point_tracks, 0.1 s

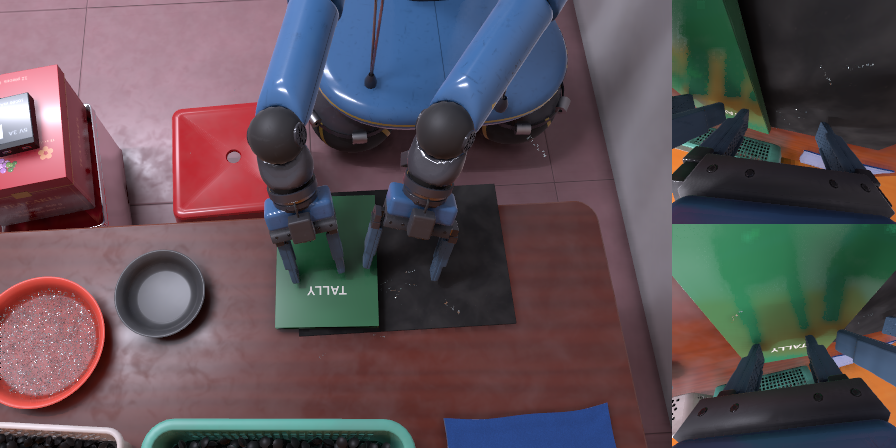R -29 65 961, 22 81 54, 97 -23 -5, 59. L 99 59 961, -20 82 54, 98 18 8, 94. Camera 961, 0 -35 -94
0: (295.6, 199.7, 0.896)
1: (290.4, 271.9, 0.963)
2: (341.4, 260.1, 0.958)
10: (422.7, 195.4, 0.896)
11: (437.5, 269.1, 0.966)
12: (364.0, 255.6, 0.957)

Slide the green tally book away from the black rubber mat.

0: (286.6, 211.6, 0.897)
1: (282.4, 282.4, 0.965)
2: (333.8, 270.5, 0.960)
10: (422.2, 196.5, 0.897)
11: (437.0, 270.2, 0.966)
12: (363.5, 256.7, 0.957)
